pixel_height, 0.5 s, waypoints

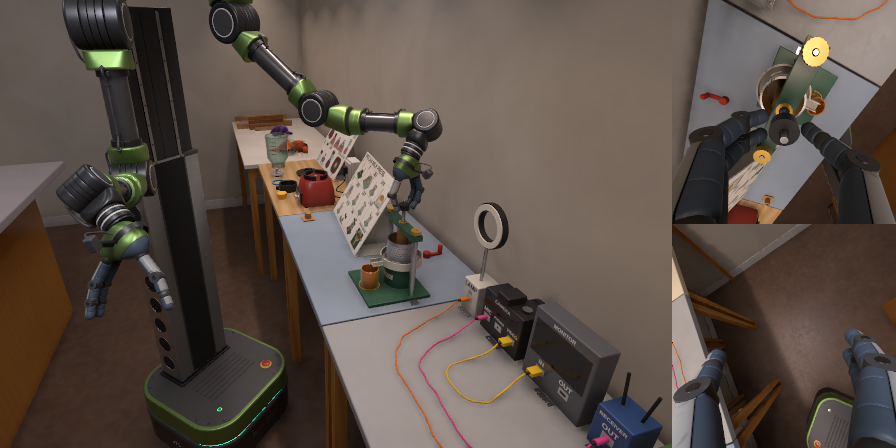R -373 454 613, 12 86 -50, -98 19 9, 126, tips 0 -75 146, 12 74 147, -12 74 147. L 199 473 1123, 0 100 0, -81 0 -59, 36, tips 0 28 146, 12 -25 146, -12 -26 146. Base. Camera 745, 0 43 90, 100 0 0

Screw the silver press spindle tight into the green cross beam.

R129305292500500500500 L404203277500489500506t500502500i500496500m500497500 B500500500
